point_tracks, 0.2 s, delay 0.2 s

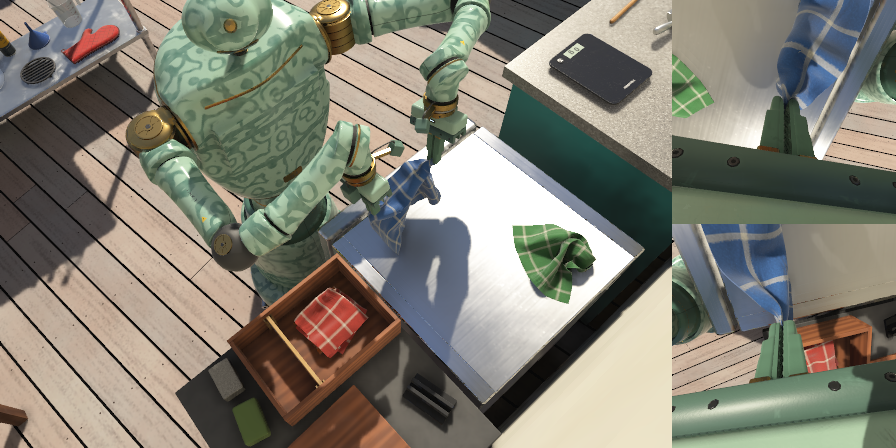R 78 -35 1103, 26 51 82, 63 55 -55, 2. L 216 -149 1142, 5 70 72, -71 -48 52, 3. Base. Camera 1177, -10 -48 -87
0: (359.4, 172.8, 1.004)
1: (368.5, 203.5, 1.109)
2: (375.5, 209.1, 1.097)
10: (438.4, 108.6, 1.057)
11: (429.0, 153.1, 1.148)
12: (437.6, 157.5, 1.136)
base: (0.000, 0.000, 0.000)

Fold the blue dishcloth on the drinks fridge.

0: (344.7, 153.9, 0.975)
1: (356.9, 189.5, 1.076)
2: (363.0, 194.5, 1.064)
10: (431.1, 90.2, 1.026)
11: (423.6, 138.0, 1.117)
12: (430.4, 142.1, 1.105)
